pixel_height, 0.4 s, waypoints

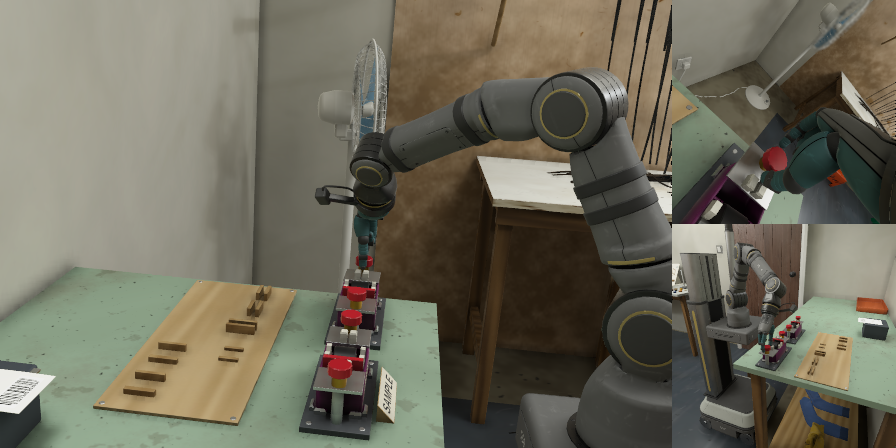R 72 399 1110, 0 100 -1, 13 1 99, 23, tips 12 14 104, 12 63 105, 5 36 59. Base. Camera 485, 2 30 96, 100 -6 0

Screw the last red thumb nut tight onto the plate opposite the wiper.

R363257085501401500499t500501500i500500500m500500502 B500500500
